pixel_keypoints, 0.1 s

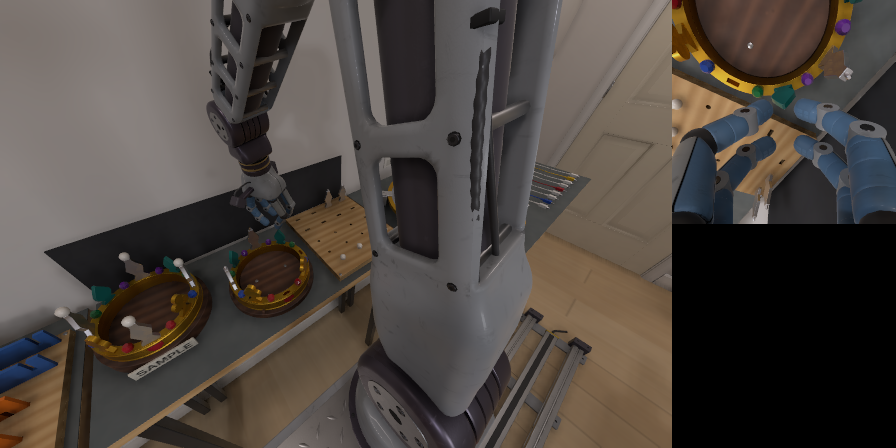R -157 -17 577, 4 66 75, -93 -24 27, 17, tips 18 -16 147, 18 17 147, -18 16 147, -18 -16 146. Camera 487, 0 -76 -65

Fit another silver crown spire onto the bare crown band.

R446417590459470586449469572t500500500i500500500m500500500r500500500
